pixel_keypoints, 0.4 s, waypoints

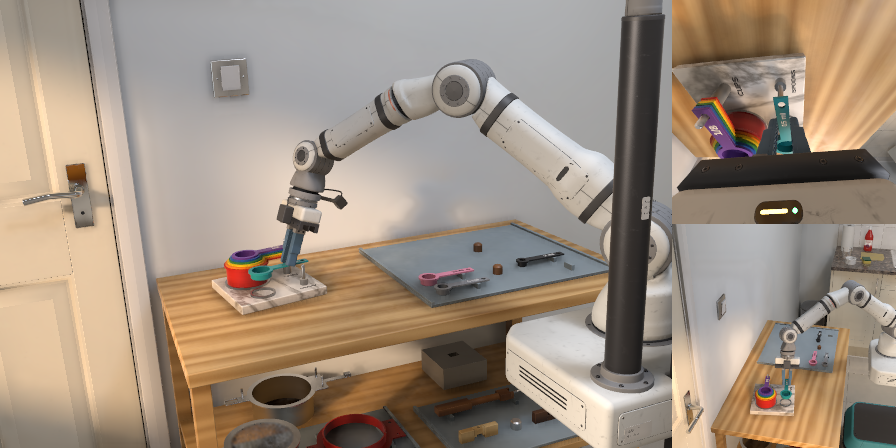R -102 75 1520, -24 96 11, 47 21 -86, 17. Base. Camera 571, -6 -96 -27

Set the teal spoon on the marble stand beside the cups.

R465473501450549499456555503 B500500500
